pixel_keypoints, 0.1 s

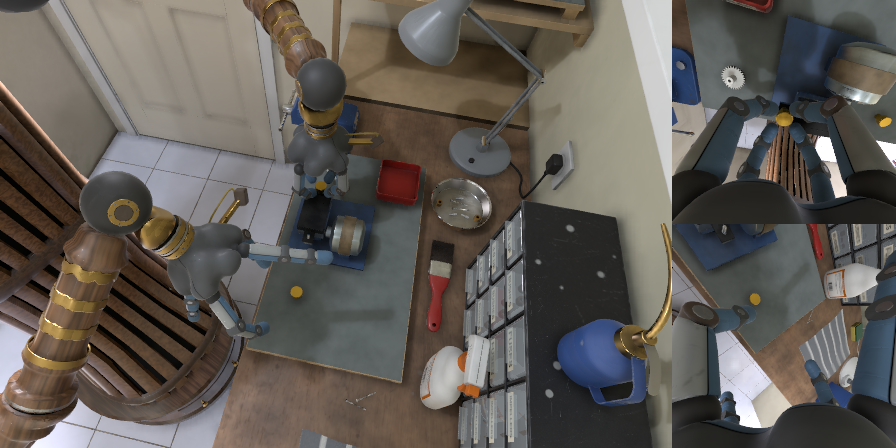R -130 119 703, 53 52 67, 9 76 -65, 109, tips 0 -65 179, 144 0 159, 0 64 179, -146 0 157. L -35 -89 899, -4 49 87, 73 61 -31, 31, tips 0 25 178, 25 0 178, 1 -26 179, -25 0 178. Camera 876, 4 -49 -87

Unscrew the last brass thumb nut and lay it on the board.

R375554500426553502424653497t500500500i502500498m500500500r500500500 L484388500491448501476432499t500500501i500500500m499501500r500500500
